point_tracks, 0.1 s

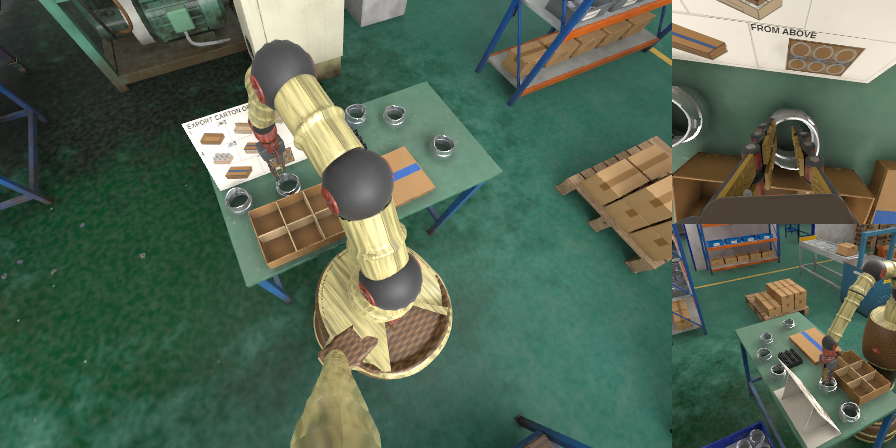R -237 -220 1083, 0 39 92, 82 -52 22, 22. Base. Camera 1020, 0 -39 -92
0: (271.8, 151.6, 0.972)
1: (273.8, 172.6, 1.078)
2: (282.6, 167.8, 1.087)
base: (0.000, 0.000, 0.000)

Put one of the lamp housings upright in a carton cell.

0: (279.7, 151.7, 0.972)
1: (280.9, 172.6, 1.078)
2: (289.7, 168.0, 1.087)
